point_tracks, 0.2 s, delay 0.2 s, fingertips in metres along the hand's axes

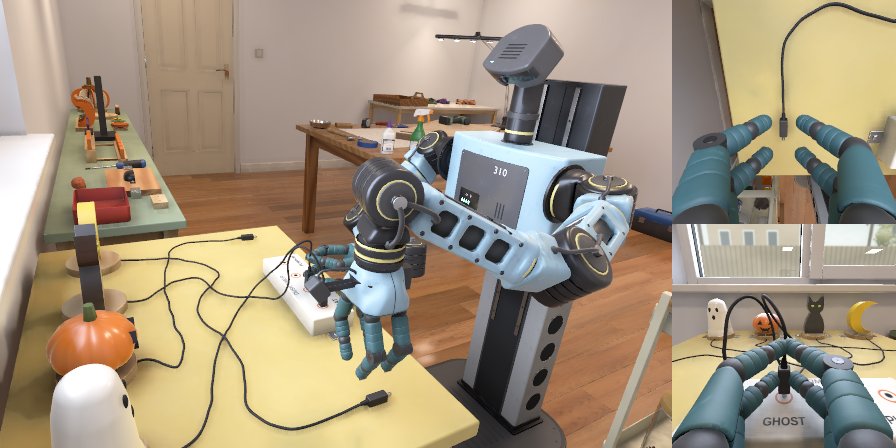R -40 81 798, -88 4 -47, -46 -35 82, 0, tips 19 -3 130, 19 6 132, -19 11 130, -19 -11 130. L 40 170 559, -7 93 35, -46 -34 82, 22, tips 19 19 131, 19 -19 131, -19 -19 131, -19 19 131. Base. Camera 1187, 7 -93 -35
0: (368.1, 261.4, 0.854)
1: (315.2, 269.3, 0.789)
2: (310.7, 264.5, 0.806)
3 thumb: (0.019, -0.003, 0.130)
4 index: (0.019, 0.006, 0.132)
5 middle: (-0.019, 0.011, 0.130)
6 ring: (-0.019, -0.011, 0.130)
10: (376.0, 271.4, 0.517)
11: (357.9, 345.4, 0.577)
12: (374.7, 364.8, 0.542)
13 thumb: (0.019, 0.019, 0.131)
14 index: (0.019, -0.019, 0.131)
15 middle: (-0.019, -0.019, 0.131)
16 ring: (-0.019, 0.019, 0.131)
base: (0.000, 0.000, 0.000)

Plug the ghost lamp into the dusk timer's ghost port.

0: (366.8, 268.4, 0.859)
1: (314.2, 276.8, 0.795)
2: (309.7, 271.9, 0.811)
3 thumb: (0.019, 0.032, 0.099)
4 index: (0.019, -0.045, 0.074)
5 middle: (-0.019, -0.037, 0.081)
6 ring: (-0.019, 0.037, 0.081)
10: (376.1, 271.2, 0.517)
11: (358.0, 345.3, 0.576)
12: (374.8, 364.6, 0.542)
13 thumb: (0.019, 0.020, 0.132)
15 middle: (-0.019, -0.020, 0.131)
16 ring: (-0.019, 0.020, 0.131)
